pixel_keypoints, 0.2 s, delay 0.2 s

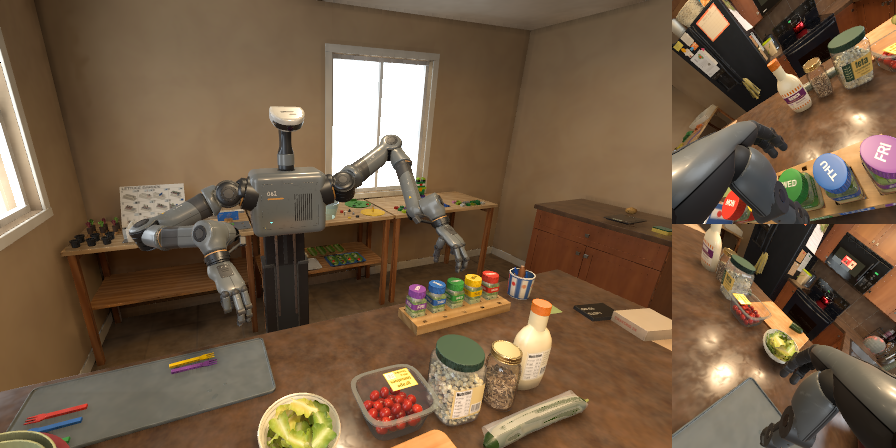R -263 233 863, 0 95 31, 61 25 -75, 70, tips 17 3 124, 27 90 125, 6 90 125, -13 40 67. L 403 142 1168, -1 95 32, -61 -26 75, 80, tips 17 2 124, 28 -95 125, 6 -96 125, -13 -40 66. Base. Camera 701, 1 -95 -32

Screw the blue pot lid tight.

R397568501395616504409641497t500500500i500500500m500500500r500500500 L611514495597555493618568498t500499500i500501500m500502500r500500500 B500500500
